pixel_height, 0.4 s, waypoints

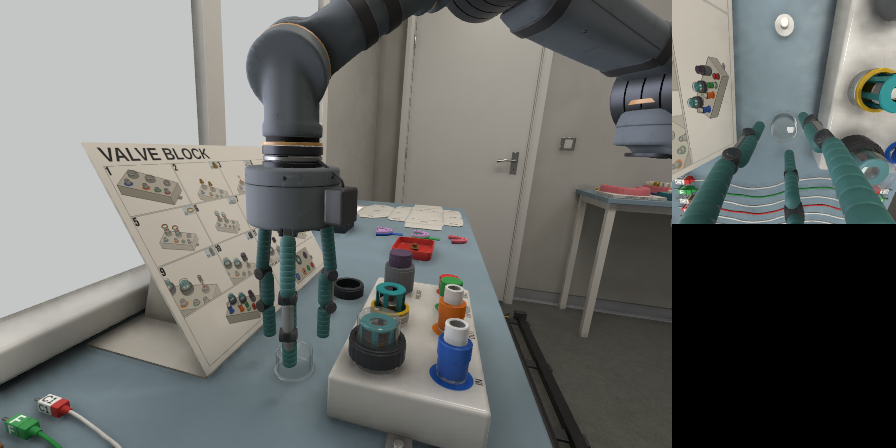R -43 219 359, 1 100 0, 87 -1 49, 61. Camera 269, 1 22 97, 100 -3 0

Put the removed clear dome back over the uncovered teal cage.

R293355020500500500500
